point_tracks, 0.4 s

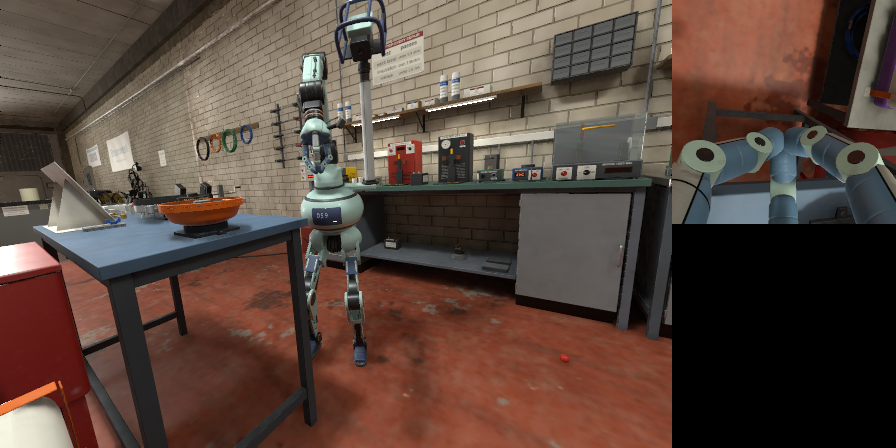R -54 -165 802, 8 98 -20, -85 -4 -53, 0, tips 0 -8 147, 6 3 147, -7 3 147. Base. Camera 1008, -7 -98 -18
0: (314.2, 130.6, 0.826)
1: (319.9, 167.9, 0.808)
2: (313.9, 166.9, 0.797)
3: (0.000, -0.008, 0.147)
4: (0.006, 0.003, 0.147)
5: (-0.007, 0.003, 0.147)
base: (0.000, 0.000, 0.000)

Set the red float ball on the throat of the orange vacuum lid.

0: (314.5, 130.6, 0.827)
1: (320.2, 167.8, 0.808)
2: (314.3, 166.8, 0.797)
3: (0.000, -0.005, 0.145)
4: (0.001, 0.001, 0.144)
5: (-0.002, 0.000, 0.144)
base: (-0.024, 0.066, 0.113)
